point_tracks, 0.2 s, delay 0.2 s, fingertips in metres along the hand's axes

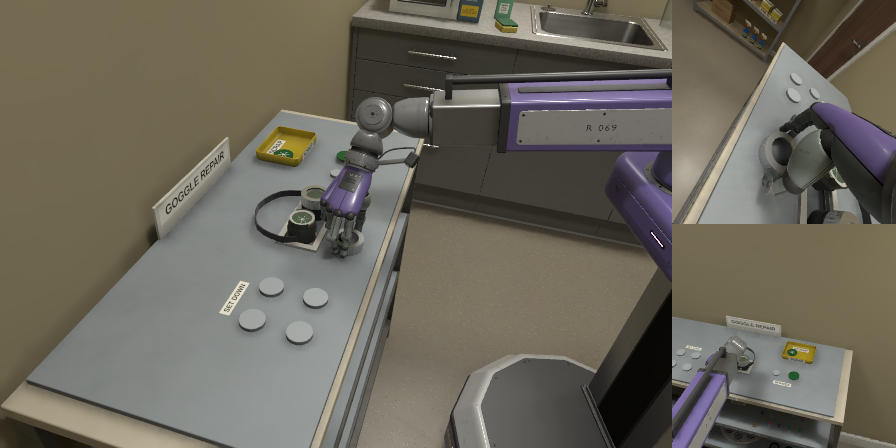R 25 28 957, -5 80 60, -47 51 -72, 65, tips 15 8 122, 24 87 123, 6 87 123, -8 30 76, -18 32 67. Base. Camera 1467, 5 -80 -60
0: (352.5, 184.6, 0.884)
1: (357.6, 226.0, 0.987)
2: (337.8, 249.7, 0.926)
3 thumb: (0.015, 0.008, 0.122)
4 index: (0.024, 0.087, 0.123)
5 middle: (0.006, 0.087, 0.123)
6 ring: (-0.008, 0.030, 0.076)
7 little: (-0.018, 0.032, 0.067)
base: (0.000, 0.000, 0.000)

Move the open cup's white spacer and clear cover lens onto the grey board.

0: (352.5, 178.1, 0.876)
1: (357.4, 221.0, 0.977)
2: (338.0, 243.5, 0.919)
3 thumb: (0.015, 0.012, 0.122)
5 middle: (0.006, 0.084, 0.123)
6 ring: (-0.009, 0.031, 0.078)
7 little: (-0.018, 0.033, 0.071)
